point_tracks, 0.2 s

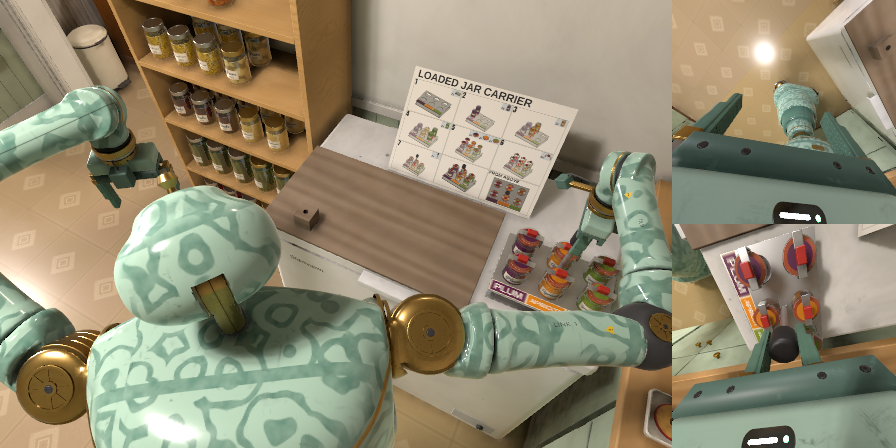R 512 40 922, 4 60 80, 49 -71 51, 33. L -371 -52 856, 4 59 80, 99 -11 3, 110. Base. Camera 968, -4 -60 -80
0: (603.4, 205.8, 0.826)
1: (575.0, 251.0, 0.909)
2: (580.1, 232.9, 0.936)
10: (119.0, 152.2, 0.760)
11: (179.1, 193.0, 0.858)
12: (112.4, 200.1, 0.854)
base: (0.000, 0.000, 0.000)

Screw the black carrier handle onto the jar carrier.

0: (603.7, 205.7, 0.830)
1: (576.0, 248.5, 0.915)
2: (579.8, 234.8, 0.936)
10: (118.8, 152.2, 0.760)
11: (179.0, 193.0, 0.858)
12: (112.3, 200.1, 0.854)
